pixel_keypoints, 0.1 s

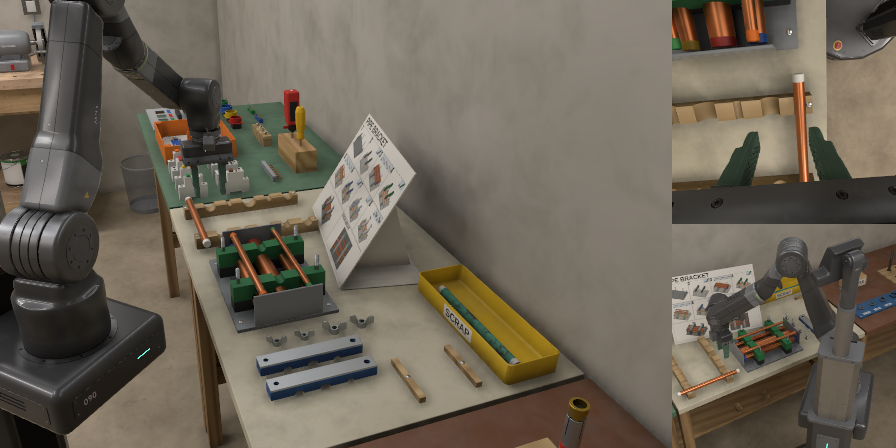R -296 -79 1445, -1 90 44, -93 15 -33, 48. Base. Camera 724, 2 -89 -45

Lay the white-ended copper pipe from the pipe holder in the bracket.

R360367524378436523351441524 B500500500
